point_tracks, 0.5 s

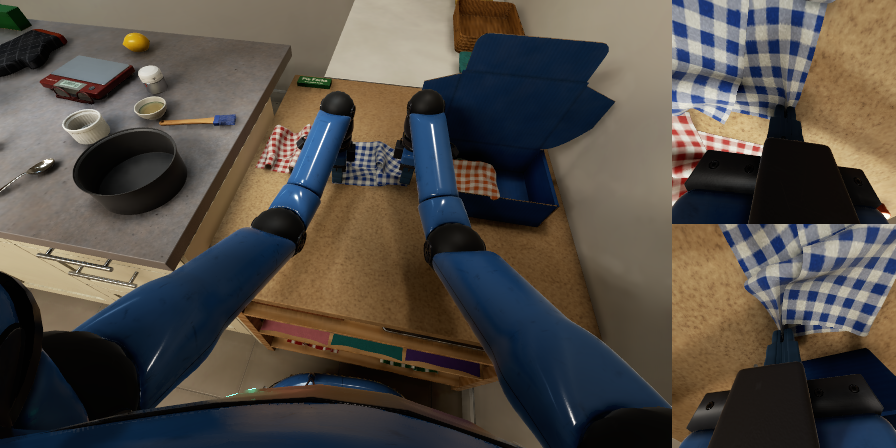R 194 -128 826, 0 55 84, 27 -81 53, 2. L 4 -134 848, 0 55 84, -7 84 -55, 2. Base. Head 7 56. Camera 643, 0 -56 -83
0: (414.1, 144.0, 0.725)
1: (404.1, 180.1, 0.820)
2: (405.3, 174.3, 0.831)
10: (336.5, 143.9, 0.748)
11: (336.1, 179.1, 0.842)
12: (336.6, 173.4, 0.854)
base: (0.000, 0.000, 0.000)
head: (0.120, 0.979)

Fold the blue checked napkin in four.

0: (414.9, 148.5, 0.715)
1: (405.0, 183.9, 0.812)
2: (405.2, 176.8, 0.825)
10: (329.7, 143.0, 0.733)
11: (330.0, 177.6, 0.831)
12: (330.9, 172.2, 0.841)
base: (0.000, 0.000, 0.001)
